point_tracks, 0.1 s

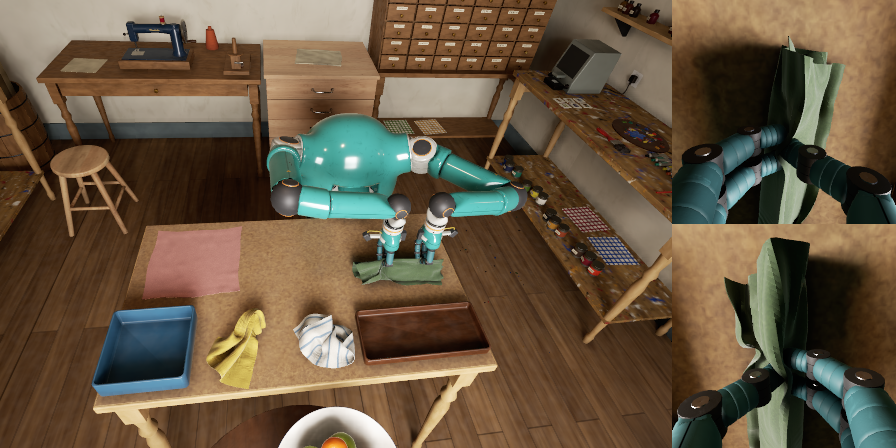R 152 118 1250, -7 71 70, -12 -71 70, 0, tips 0 -6 143, 12 7 145, -12 6 145. L 275 113 1264, -8 71 70, 13 70 -70, 0, tips 0 5 142, 12 -6 145, -12 -5 144. Base. Camera 1000, 7 -72 -69
0: (389.6, 234.1, 1.165)
1: (383.8, 262.7, 1.243)
2: (382.5, 257.8, 1.257)
3: (0.000, -0.006, 0.143)
4: (0.012, 0.007, 0.145)
5: (-0.012, 0.006, 0.145)
10: (430.6, 232.4, 1.181)
11: (422.0, 260.8, 1.257)
12: (420.2, 256.1, 1.271)
13: (0.000, 0.005, 0.142)
14: (0.012, -0.006, 0.145)
15: (-0.012, -0.005, 0.144)
base: (0.000, 0.000, 0.000)

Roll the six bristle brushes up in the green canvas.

0: (389.6, 234.1, 1.165)
1: (383.7, 262.7, 1.243)
2: (382.4, 257.8, 1.257)
3: (0.000, 0.005, 0.137)
4: (0.012, -0.003, 0.141)
5: (-0.012, -0.003, 0.141)
13: (0.000, -0.004, 0.138)
14: (0.012, 0.002, 0.141)
15: (-0.012, 0.002, 0.141)
